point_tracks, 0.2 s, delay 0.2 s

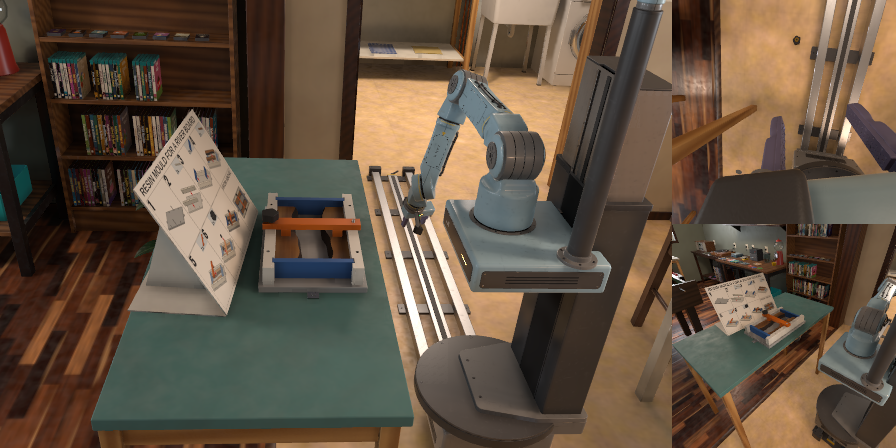R 236 -3 2094, -21 59 78, 93 -13 35, 62. Base. Camera 1555, 5 -87 -49
0: (415.5, 200.2, 2.000)
1: (393.8, 223.8, 2.079)
2: (415.2, 220.5, 2.108)
base: (0.000, 0.000, 0.000)

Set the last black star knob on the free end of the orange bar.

0: (415.4, 200.2, 2.001)
1: (393.7, 223.8, 2.080)
2: (415.2, 220.6, 2.109)
base: (0.000, -0.068, 0.002)
